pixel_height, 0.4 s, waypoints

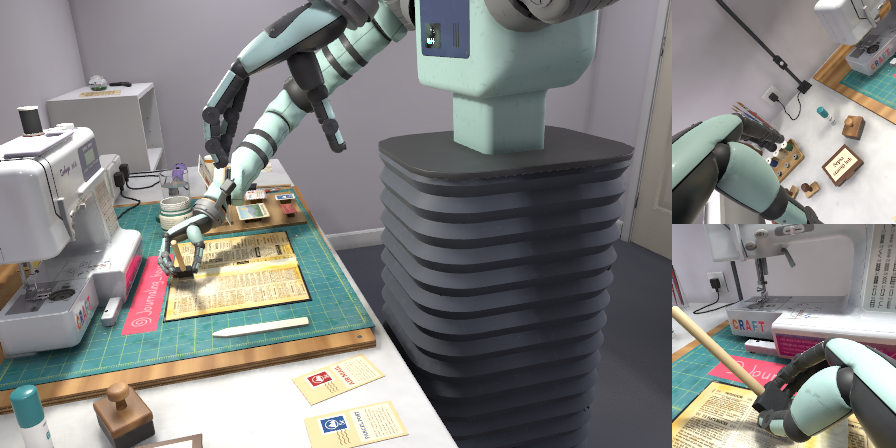R -290 378 819, 17 64 -75, -98 0 -22, 21, tips 12 20 104, 18 53 105, 3 54 105. L -51 86 426, 0 100 0, 98 0 22, 81, tips 13 10 103, 18 -89 104, 3 -89 105. Base. Camera 416, -2 35 94, 100 4 0

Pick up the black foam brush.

R181281029500500500485t502519495i499486495m500495498 L279146329 B500500500
